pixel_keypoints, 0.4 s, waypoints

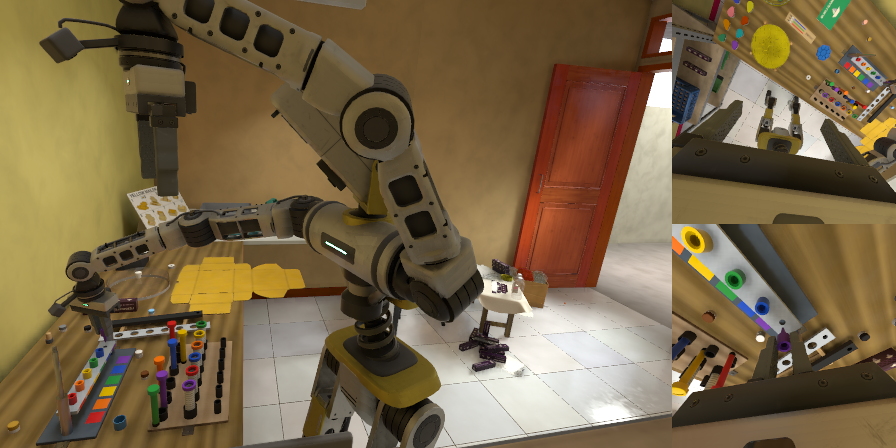R -634 290 1022, -2 89 46, -97 -12 19, 18. L -218 -58 457, -7 96 27, -55 -26 79, 110. Base. Camera 693, 7 -96 -27

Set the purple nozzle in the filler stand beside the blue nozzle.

R257608502274662502264658501 L316271501 B500500500
